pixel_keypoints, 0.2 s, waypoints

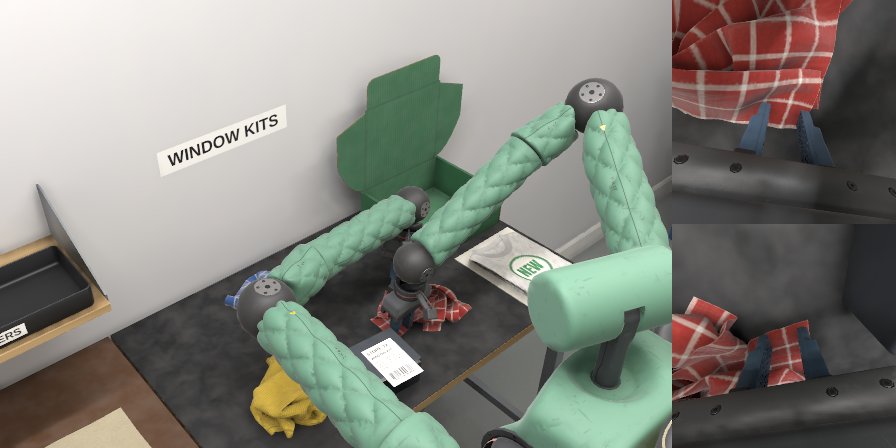R 148 236 1713, -8 74 67, -74 41 -54, 30. L 161 149 1830, -8 94 34, -94 -18 28, 31. Base. Camera 1223, -2 -81 -59

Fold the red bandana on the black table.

R570600501 L569522500555588500572593501 B500500500
